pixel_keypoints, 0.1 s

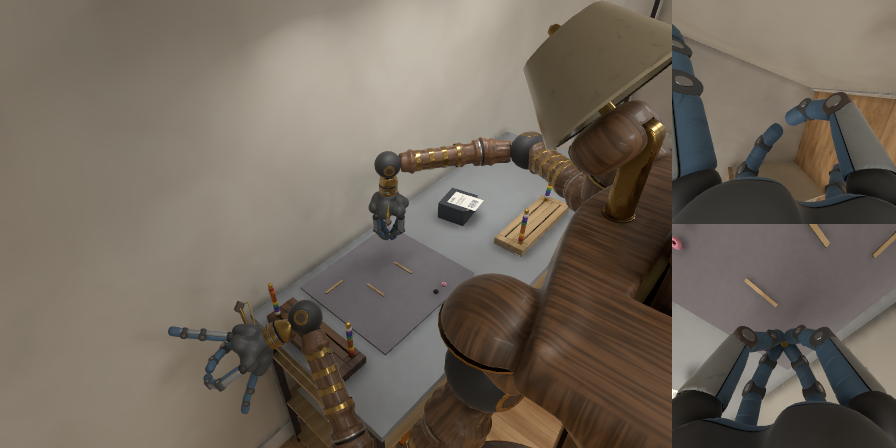R 184 33 1603, 9 76 64, -63 -45 63, 7, tips 0 -13 178, 13 0 178, -1 14 178, -13 0 179. L -314 365 1122, -85 51 8, -13 -37 92, 12, tips 0 16 163, 144 0 159, 0 -16 163, -143 0 160. Base. Camera 2023, -10 -77 -63

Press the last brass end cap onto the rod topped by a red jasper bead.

R565462505568505506564501502t500519488i473498481m502473481r528502480 L412687500t500500500i502500498m500500499r496500496 B500500500
